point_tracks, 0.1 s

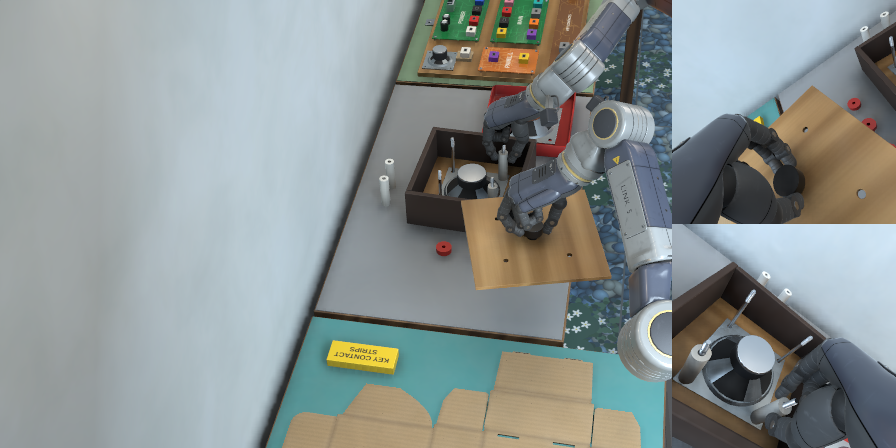R 308 -128 1899, 6 72 69, -95 -18 26, 7, tips 15 31 125, 16 61 126, 7 45 66, -10 42 59, -22 41 53. L 303 3 1581, 10 73 68, 98 4 -19, 24, tips 15 -27 124, 24 -66 125, 7 -66 125, -11 -43 56, -22 -42 51. Base. Camera 1288, -10 -73 -67
0: (505.5, 101.8, 1.816)
1: (508.9, 155.0, 1.896)
2: (494.4, 152.6, 1.903)
3: (0.015, 0.031, 0.125)
4: (0.016, 0.061, 0.126)
5: (0.007, 0.045, 0.066)
6: (-0.010, 0.042, 0.059)
7: (-0.022, 0.041, 0.053)
10: (534.4, 164.8, 1.499)
11: (546.8, 225.3, 1.576)
12: (517.5, 224.1, 1.585)
13: (0.015, -0.027, 0.124)
14: (0.024, -0.066, 0.125)
15: (0.007, -0.066, 0.125)
16: (-0.011, -0.043, 0.056)
17: (-0.022, -0.042, 0.051)
base: (0.000, 0.000, 0.000)

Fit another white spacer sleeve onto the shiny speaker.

0: (505.6, 96.5, 1.809)
1: (511.2, 150.5, 1.887)
2: (492.2, 147.4, 1.896)
3: (0.015, 0.025, 0.125)
4: (0.016, 0.069, 0.126)
5: (0.007, 0.045, 0.068)
6: (-0.010, 0.042, 0.061)
7: (-0.022, 0.041, 0.055)
10: (534.4, 164.5, 1.499)
11: (541.8, 224.9, 1.577)
12: (522.4, 224.1, 1.583)
13: (0.018, -0.049, 0.117)
14: (0.022, -0.053, 0.121)
15: (0.007, -0.057, 0.122)
17: (-0.022, -0.042, 0.050)
